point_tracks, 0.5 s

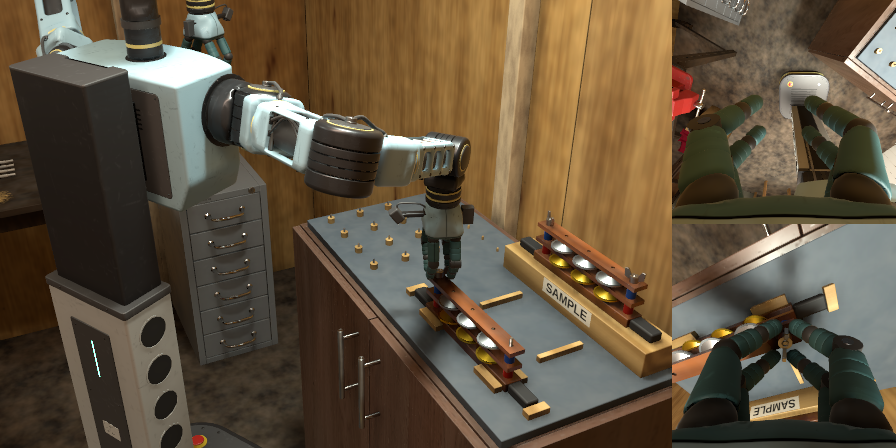R 184 80 1338, 2 88 48, -5 -47 88, 6, tips 18 -9 131, 19 13 130, -19 10 131, -19 -12 130. L -282 -333 1662, 2 88 48, 82 26 -52, 40, tips 18 28 131, 19 -28 131, -19 -28 131, -19 28 131. Base. Camera 831, -2 -88 -48
0: (441.7, 207.8, 1.281)
1: (440.0, 271.9, 1.327)
2: (437.5, 264.3, 1.349)
3: (0.018, -0.009, 0.131)
4: (0.019, 0.013, 0.130)
5: (-0.019, 0.010, 0.131)
6: (-0.019, -0.012, 0.130)
10: (201.0, 16.9, 1.604)
11: (216.9, 74.0, 1.646)
12: (197.1, 69.7, 1.677)
13: (0.018, 0.028, 0.131)
14: (0.019, -0.028, 0.131)
15: (-0.019, -0.028, 0.131)
16: (-0.019, 0.028, 0.131)
base: (0.000, 0.000, 0.000)

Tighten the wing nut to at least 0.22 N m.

0: (441.6, 201.5, 1.275)
1: (440.4, 267.4, 1.317)
2: (437.0, 257.1, 1.347)
3: (0.018, -0.016, 0.131)
4: (0.019, 0.016, 0.130)
5: (-0.019, 0.016, 0.131)
6: (-0.019, -0.016, 0.130)
10: (201.1, 16.9, 1.604)
11: (216.9, 74.0, 1.646)
12: (197.1, 69.7, 1.677)
16: (-0.019, 0.029, 0.131)
